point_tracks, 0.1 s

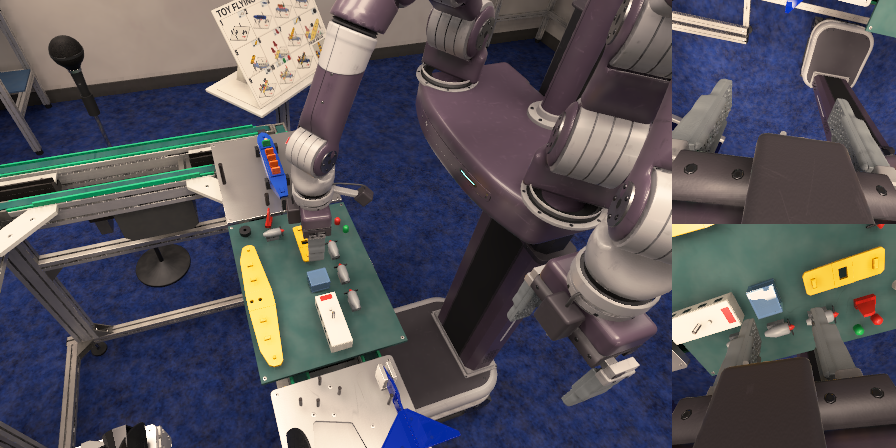R -42 35 822, -3 65 76, -18 -75 64, 50. L 241 143 486, -3 66 75, -32 -72 62, 94. Base. Camera 1685, 3 -66 -75
0: (312.2, 197.9, 0.731)
1: (315.7, 256.0, 0.799)
2: (310.4, 227.6, 0.844)
10: (599.7, 291.9, 0.396)
11: (518.1, 306.8, 0.521)
12: (581.1, 397.7, 0.451)
base: (0.000, 0.000, 0.000)

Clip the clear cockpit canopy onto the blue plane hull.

0: (316.4, 216.2, 0.732)
1: (322.0, 272.5, 0.801)
2: (312.1, 244.2, 0.845)
10: (599.5, 291.9, 0.396)
11: (517.9, 306.8, 0.521)
12: (580.9, 397.7, 0.451)
